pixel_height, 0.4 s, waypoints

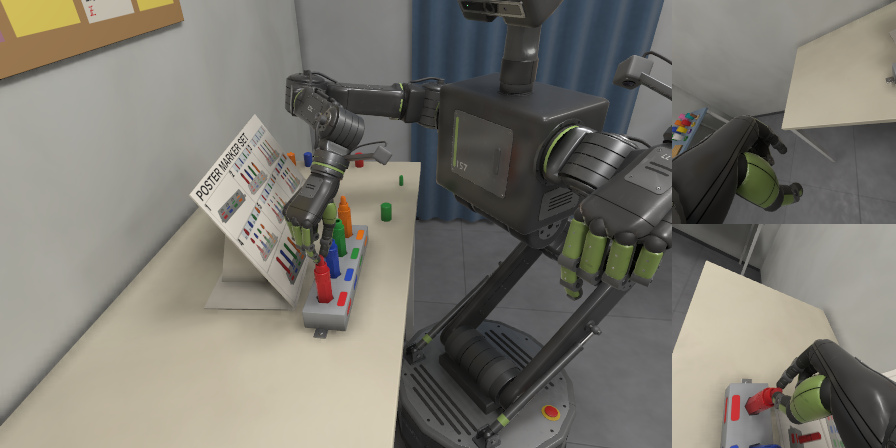R -67 454 626, 1 100 -8, -65 -5 -76, 0, tips 15 37 123, 16 56 125, 6 44 68, -9 40 60, -21 40 55. L 236 298 337, 0 100 0, 93 0 37, 27, tips 15 -17 125, 15 -75 125, 6 -44 74, -10 -41 66, -21 -39 59. Base. Camera 599, -4 53 85, 100 8 0

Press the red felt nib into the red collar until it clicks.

R318249154501500499500t501509497i501491497m500500497r499501497l500501498 L596279300500500500500t500500500i500499500m500500500r500500500l500500500 B500500500
